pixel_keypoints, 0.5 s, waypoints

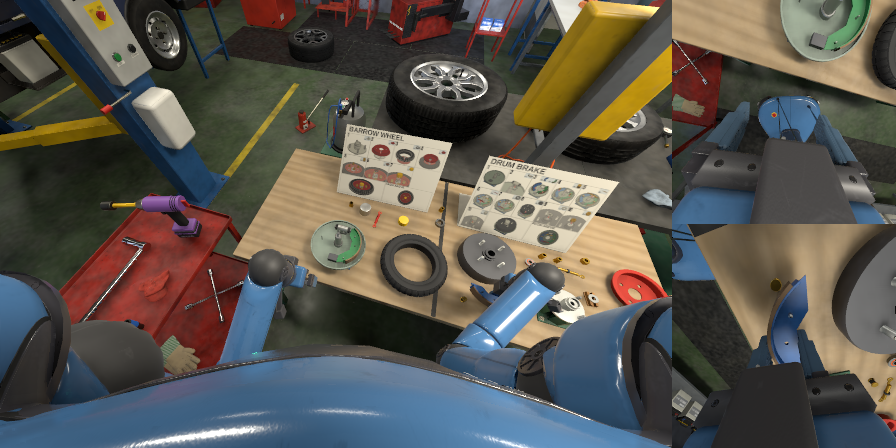R 520 251 793, 1 53 85, 38 -78 49, 38. L -113 156 696, 10 31 95, 97 17 -16, 94. Base. Camera 892, 0 -53 -85

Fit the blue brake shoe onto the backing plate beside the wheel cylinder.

R621549516604571532607564505 L447572500 B500500500
